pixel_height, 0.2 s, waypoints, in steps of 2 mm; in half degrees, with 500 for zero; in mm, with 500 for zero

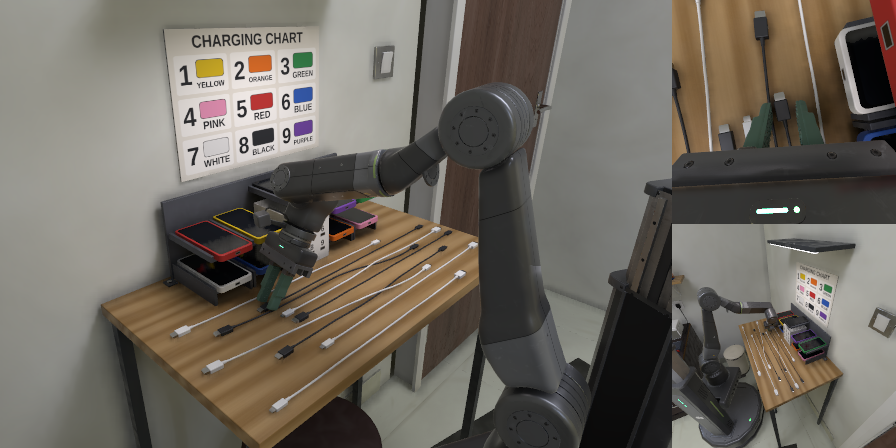R -119 517 792, -39 87 -32, -64 0 77, 26. Camera 1384, 1 41 91, 100 -2 0

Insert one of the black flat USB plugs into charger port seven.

R268300432500500500474
